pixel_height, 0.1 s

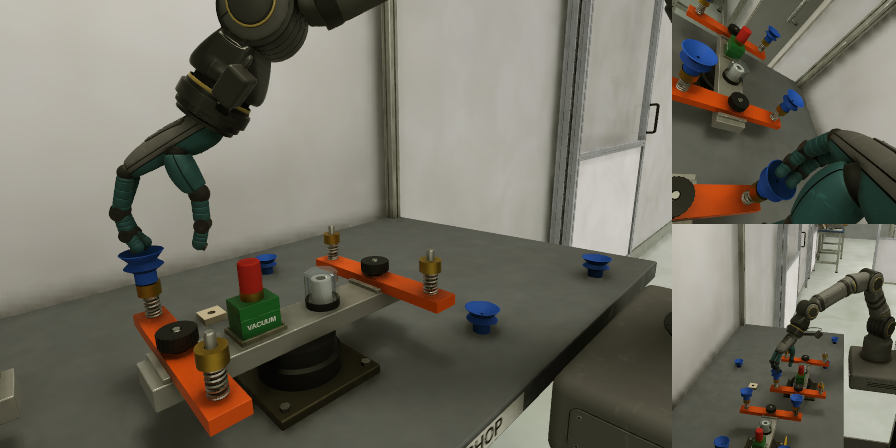R -162 90 347, -1 100 0, -100 -1 5, 45, tips 13 10 104, 18 68 105, 3 68 105. Base. Camera 247, -1 23 97, 100 6 0

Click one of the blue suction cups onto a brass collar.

R169245151500500498501t500500500i500501500m501501501
